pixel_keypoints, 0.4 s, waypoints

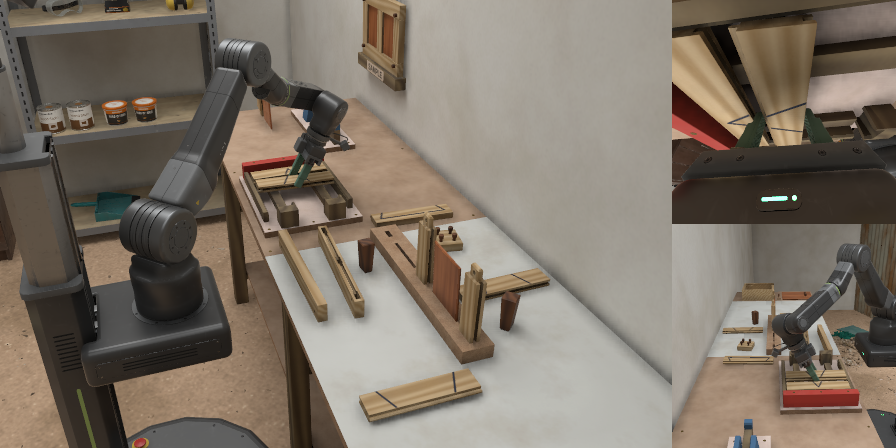R -114 -131 1846, -45 83 31, 30 47 -83, 56. Base. Camera 864, -1 -87 -50

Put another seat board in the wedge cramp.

R478380501455424505464444498 B500500500
